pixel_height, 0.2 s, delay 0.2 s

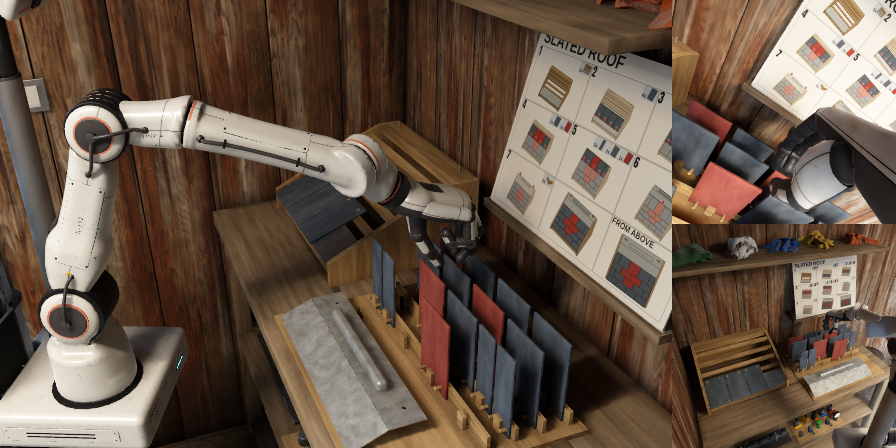R 180 684 1179, 19 98 9, 93 -21 29, 19, tips 21 47 177, 34 87 178, 9 87 177, -14 58 94, -30 55 84. Base. Camera 928, -2 46 89, 100 4 0

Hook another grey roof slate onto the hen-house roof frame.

R461287215491498520501t500500500i500500500m500500500r500500500l500500500 B500500500
